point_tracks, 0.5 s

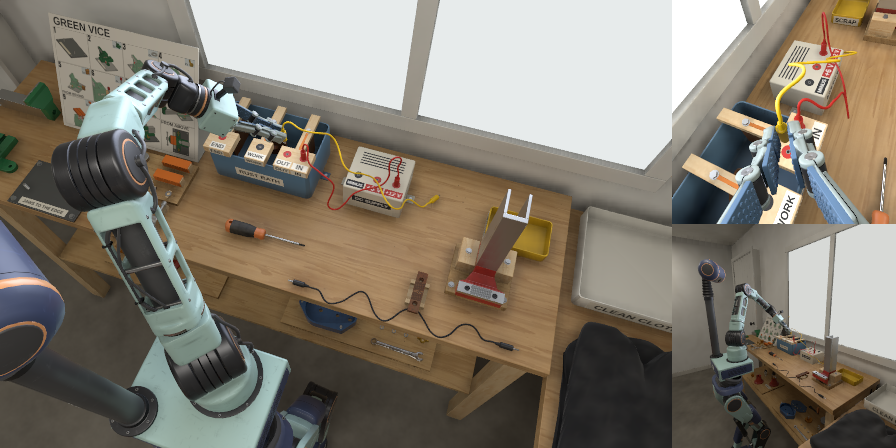R -136 -205 1121, 72 20 66, 28 79 -54, 12. Base. Camera 1091, -1 -49 -87
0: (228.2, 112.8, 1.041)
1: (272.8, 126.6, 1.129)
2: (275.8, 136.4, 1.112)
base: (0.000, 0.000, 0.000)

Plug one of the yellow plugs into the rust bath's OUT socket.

0: (231.9, 122.5, 1.068)
1: (275.8, 136.9, 1.153)
2: (277.6, 143.1, 1.142)
